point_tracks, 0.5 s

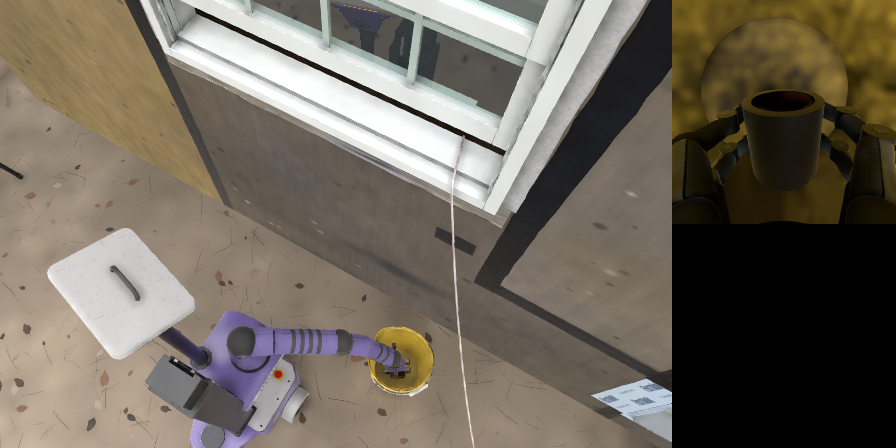R 281 666 2559, 17 40 90, 99 -9 -14, 67, tips 18 -42 147, 18 41 147, -18 41 147, -18 -42 147. Camera 2676, -3 -41 -91
0: (394.0, 362.5, 2.451)
1: (386.4, 367.6, 2.565)
2: (405.2, 366.6, 2.553)
3: (0.018, -0.042, 0.147)
4: (0.018, 0.041, 0.147)
5: (-0.018, 0.041, 0.147)
6: (-0.018, -0.042, 0.147)

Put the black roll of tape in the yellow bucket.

0: (393.5, 363.4, 2.470)
1: (387.8, 368.3, 2.583)
2: (403.2, 367.4, 2.573)
3: (0.018, -0.033, 0.146)
4: (0.018, 0.027, 0.146)
5: (-0.018, 0.027, 0.146)
6: (-0.018, -0.028, 0.146)
